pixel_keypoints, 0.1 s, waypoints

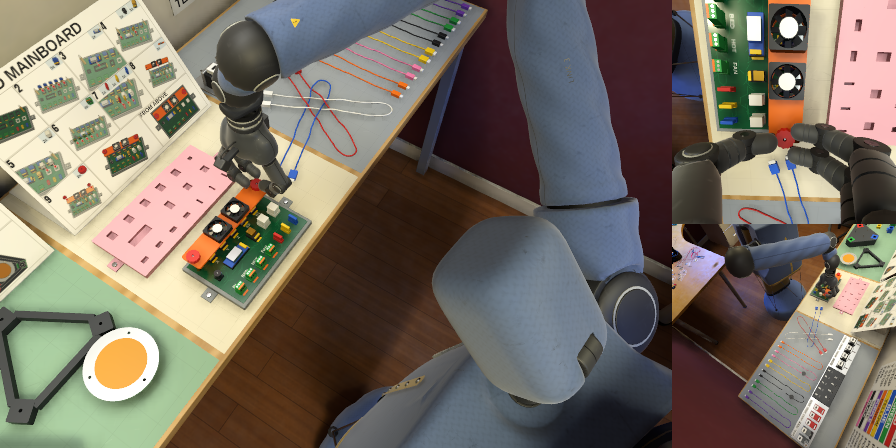R -155 -79 991, -2 52 85, -83 -49 28, 13, tips 0 -19 159, 15 17 160, -15 15 161. Base. Camera 1618, 3 -52 -85

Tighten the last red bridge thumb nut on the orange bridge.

R412379499430442502411435497t500498500i500502500m500502500 B500499500
